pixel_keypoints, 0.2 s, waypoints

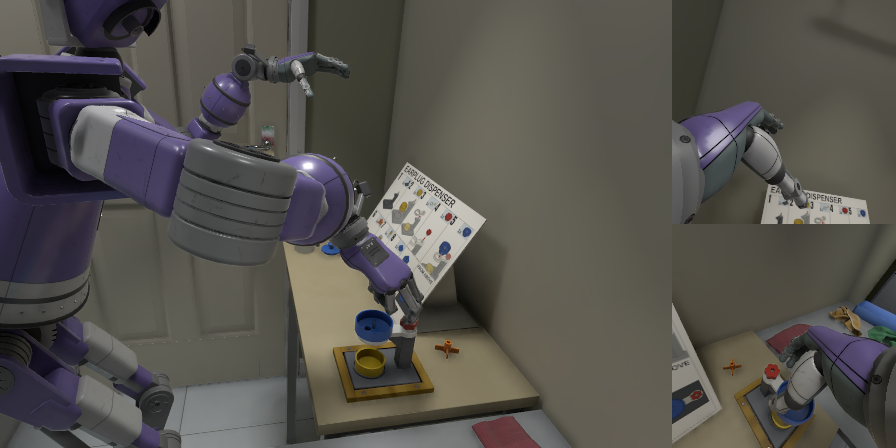R 97 135 686, 18 79 59, 68 33 -65, 54, tips 15 12 124, 24 82 126, 7 81 126, -10 40 66. L -21 -352 1003, 68 65 -35, -73 63 -25, 96, tips 15 12 123, 21 -106 124, 4 -106 125, -13 -107 122. Base. Camera 532, 6 -91 -40

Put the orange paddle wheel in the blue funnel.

R570541527556612508584632536t500510500i500488500m500487500r500500499 L459249500473305500508267500 B500500500
